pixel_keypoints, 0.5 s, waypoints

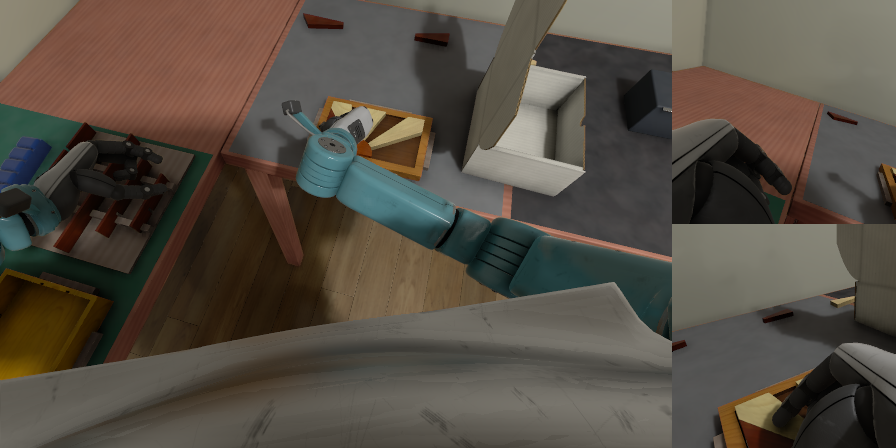R 0 -202 640, -36 -31 88, 87 -45 19, 15, tips 16 25 125, 15 65 126, 6 44 68. L -276 -78 492, 77 -1 63, 32 86 -39, 25, tips 15 -18 125, 15 -74 125, 7 -44 74. Base. Head -9 66. Camera 538, 0 -41 -91

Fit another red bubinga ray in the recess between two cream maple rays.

R525350500492351501506342499t499501500i500503500m500500506 L215410500321439501317407498t500500500i500500500m500500499 B500499500
